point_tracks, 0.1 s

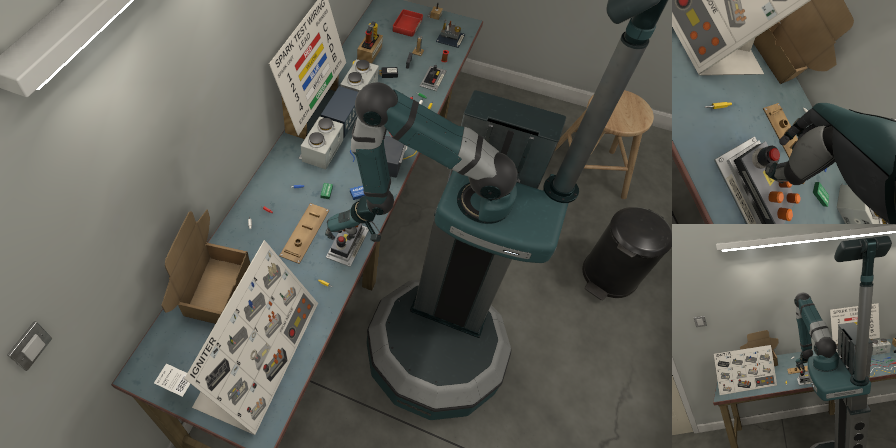R 15 40 1824, 3 45 89, -100 -4 5, 21, tips 15 22 124, 15 72 125, 6 43 74. Base. Camera 1614, 0 -57 -82
0: (338.9, 217.9, 1.717)
1: (346.4, 236.2, 1.823)
2: (333.2, 235.7, 1.825)
3: (0.015, 0.022, 0.124)
4: (0.015, 0.072, 0.125)
5: (0.006, 0.043, 0.074)
base: (0.000, 0.000, 0.000)

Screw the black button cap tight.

0: (337.2, 219.5, 1.697)
1: (346.4, 232.6, 1.809)
2: (333.2, 234.6, 1.809)
4: (0.015, 0.071, 0.125)
5: (0.006, 0.044, 0.074)
